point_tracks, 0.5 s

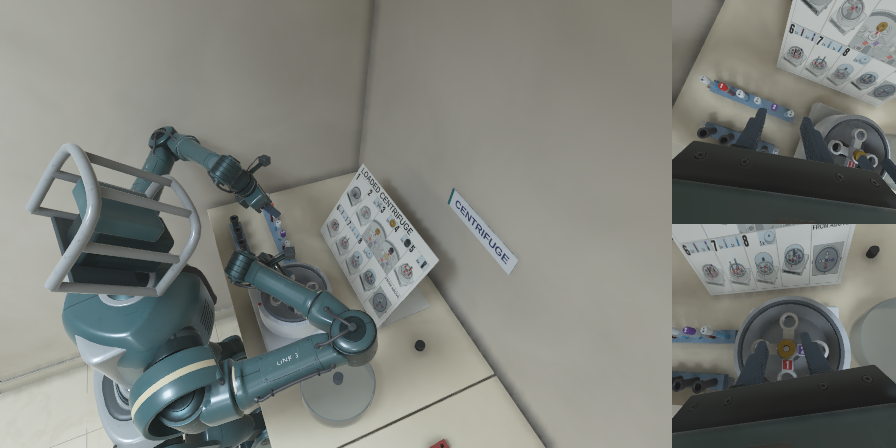R -114 153 1025, 46 29 84, 57 63 -53, 46. L -186 -48 1107, 39 40 83, 54 64 -55, 48. Base. Camera 1050, 3 -67 -75
0: (265.1, 272.1, 0.924)
1: (286.2, 271.7, 1.042)
2: (299.0, 289.1, 1.007)
10: (246.3, 186.6, 1.007)
11: (275.8, 213.7, 1.088)
12: (265.3, 199.2, 1.126)
base: (0.000, 0.000, 0.000)

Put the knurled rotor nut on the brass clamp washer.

0: (303.6, 270.1, 0.886)
1: (312.8, 272.9, 1.008)
2: (330.4, 288.4, 0.978)
